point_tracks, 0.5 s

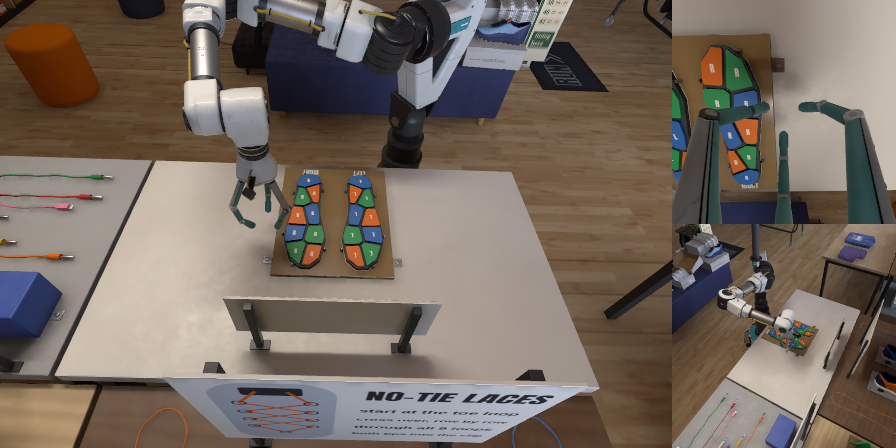R -164 -12 874, -3 63 78, -85 -42 31, 51, tips 0 -32 200, 28 16 200, -28 15 199. Base. Camera 733, 3 -63 -78
0: (258.3, 181.3, 0.781)
1: (277.0, 224.5, 0.863)
2: (253.0, 211.8, 0.885)
3: (0.000, -0.032, 0.200)
4: (0.028, 0.016, 0.200)
5: (-0.028, 0.015, 0.199)
base: (0.000, 0.000, 0.000)

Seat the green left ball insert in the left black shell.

0: (240.8, 179.6, 0.783)
1: (261.0, 222.9, 0.865)
2: (237.5, 210.2, 0.887)
5: (-0.027, 0.015, 0.199)
